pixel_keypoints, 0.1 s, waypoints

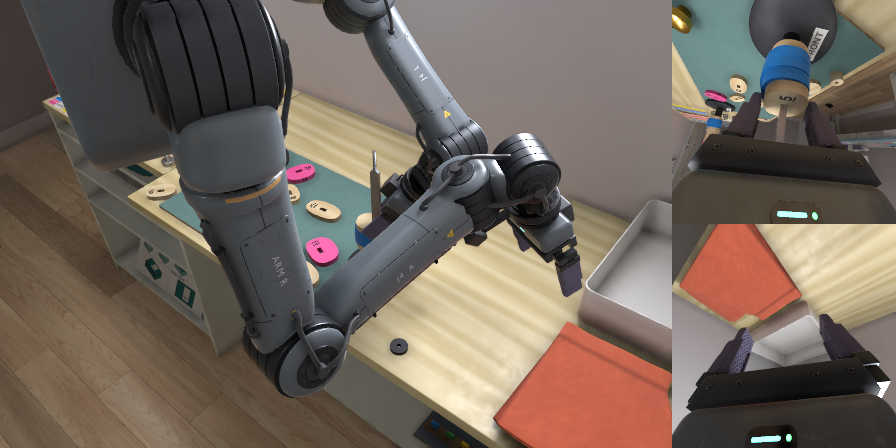R 316 58 908, 39 61 69, -37 -59 72, 94. L 82 -6 1218, -50 46 73, -41 62 -67, 61. Base. Camera 948, -7 -75 -65

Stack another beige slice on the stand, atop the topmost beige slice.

R697482501 L576435489532501489547464490 B500499500
